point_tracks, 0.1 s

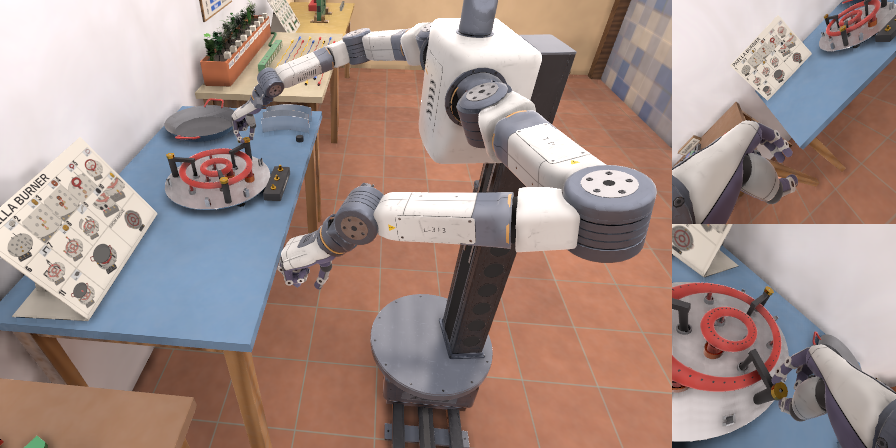R -315 -302 1503, 1 78 63, -99 -6 9, 3, tips 3 34 124, 28 58 126, 6 45 69, -10 42 61, -22 41 55. L -53 108 818, 1 77 63, 95 19 -25, 25, tips 15 -27 124, 24 -67 126, 7 -67 126, -10 -40 66, -21 -40 60. Base. Camera 819, -1 -78 -63
0: (240.2, 104.5, 1.428)
1: (248.4, 137.1, 1.502)
2: (242.1, 136.8, 1.504)
3: (0.003, 0.034, 0.124)
4: (0.028, 0.058, 0.126)
5: (0.006, 0.045, 0.069)
6: (-0.010, 0.042, 0.061)
7: (-0.022, 0.041, 0.055)
10: (303.8, 231.6, 0.742)
11: (318.3, 282.0, 0.812)
12: (296.3, 276.7, 0.824)
13: (0.015, -0.027, 0.124)
14: (0.024, -0.067, 0.126)
15: (0.007, -0.067, 0.126)
16: (-0.010, -0.040, 0.066)
17: (-0.021, -0.040, 0.060)
base: (0.000, 0.000, 0.000)

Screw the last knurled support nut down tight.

0: (240.2, 104.6, 1.428)
1: (248.0, 137.2, 1.503)
2: (242.5, 137.0, 1.504)
3: (0.012, 0.040, 0.123)
4: (0.023, 0.052, 0.123)
5: (0.006, 0.045, 0.068)
7: (-0.021, 0.041, 0.055)
10: (303.7, 231.6, 0.742)
11: (318.1, 282.0, 0.813)
12: (296.3, 276.7, 0.824)
13: (0.015, -0.026, 0.125)
17: (-0.022, -0.040, 0.059)
